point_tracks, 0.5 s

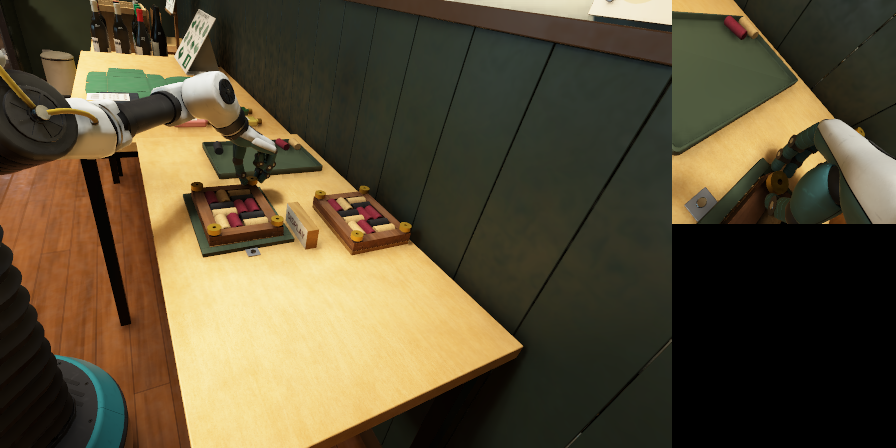R -191 -107 827, -14 83 54, 69 -30 66, 23, tips 15 25 124, 24 63 126, 6 63 125, -10 43 56, -22 42 51. Base. Camera 430, 15 -83 -53
0: (252.9, 125.2, 0.763)
1: (243.7, 178.4, 0.813)
2: (259.6, 174.3, 0.841)
3: (0.015, 0.025, 0.124)
4: (0.024, 0.063, 0.126)
5: (0.006, 0.063, 0.125)
6: (-0.010, 0.043, 0.056)
7: (-0.022, 0.042, 0.051)
base: (0.000, 0.000, 0.000)

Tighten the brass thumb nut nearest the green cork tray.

0: (253.1, 125.2, 0.763)
1: (239.9, 179.4, 0.806)
2: (263.6, 173.2, 0.849)
3: (0.015, 0.017, 0.124)
4: (0.024, 0.077, 0.125)
5: (0.006, 0.077, 0.125)
6: (-0.010, 0.040, 0.062)
7: (-0.021, 0.040, 0.057)
